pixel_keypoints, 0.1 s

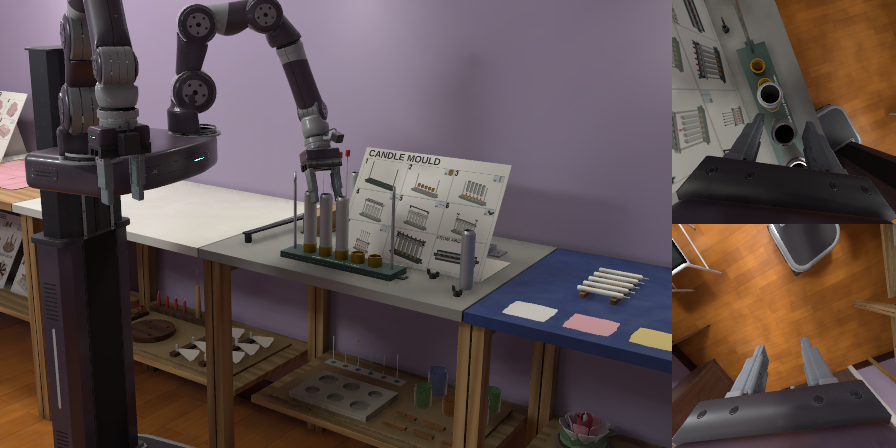R -376 -51 1447, -2 96 27, 76 -16 63, 47. L -23 -68 2076, 16 98 -13, -90 10 -42, 54. Base. Camera 649, 1 -97 -26

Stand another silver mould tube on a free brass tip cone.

R284354500 L482372498477442498504439498 B500500500
